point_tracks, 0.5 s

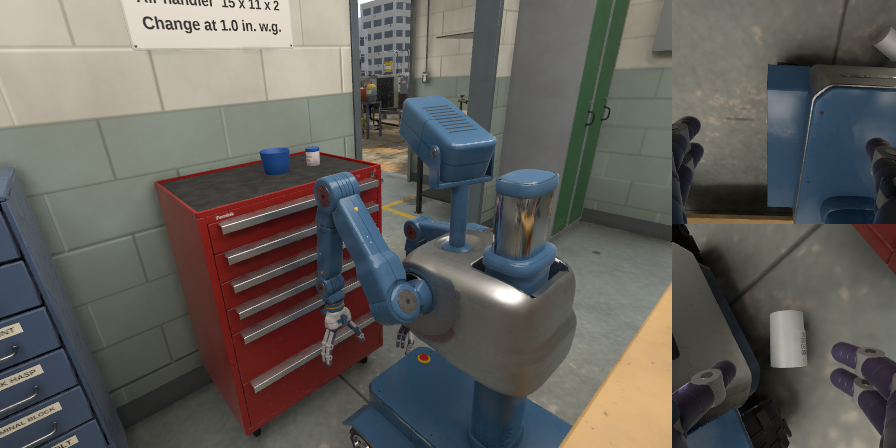R 294 538 1528, -23 97 -3, -13 0 99, 75, tips 0 -47 145, 12 45 146, -12 45 146. L 29 410 1159, 21 95 22, 78 -29 55, 126, tips 0 75 146, 12 -74 146, -12 -74 147. Camera 1280, -6 -92 -39
0: (409.1, 319.9, 1.532)
1: (406.6, 351.1, 1.481)
2: (399.5, 343.5, 1.575)
3: (0.000, -0.047, 0.145)
4: (0.012, 0.045, 0.146)
5: (-0.012, 0.045, 0.146)
10: (336.3, 315.0, 1.133)
11: (360.3, 337.3, 1.199)
12: (326.1, 359.0, 1.119)
13: (0.000, 0.075, 0.146)
14: (0.012, -0.074, 0.146)
15: (-0.012, -0.074, 0.147)

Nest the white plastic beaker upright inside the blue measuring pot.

0: (409.1, 325.1, 1.543)
1: (406.6, 356.2, 1.492)
2: (399.6, 348.3, 1.587)
3: (0.000, -0.048, 0.145)
4: (0.012, 0.046, 0.146)
5: (-0.012, 0.046, 0.146)
10: (336.8, 321.9, 1.144)
11: (360.5, 343.7, 1.210)
12: (326.6, 365.6, 1.130)
13: (0.000, 0.076, 0.145)
15: (-0.012, -0.073, 0.146)
